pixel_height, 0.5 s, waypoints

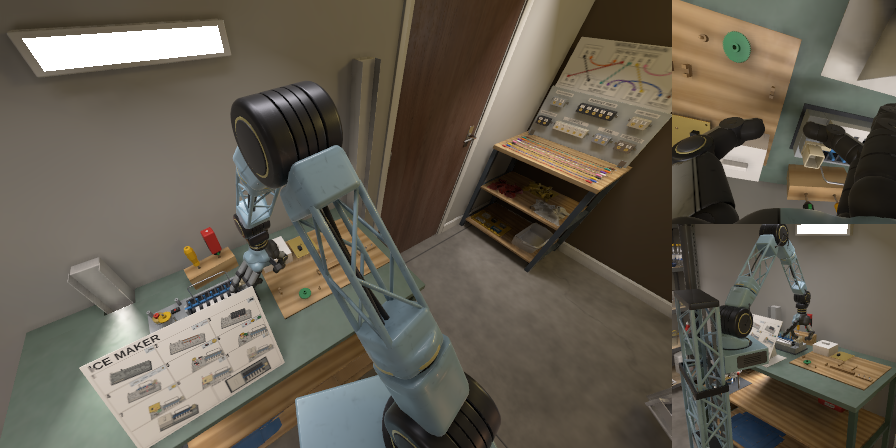R -250 793 556, -1 100 0, -72 -1 -69, 47, tips 0 -36 158, 30 122 159, 0 34 160, -30 125 157. Base. Camera 928, 0 69 73, 100 0 0

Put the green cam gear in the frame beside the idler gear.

R295280110500500499501t500500500i500503497m500500500r500499501 B500500500
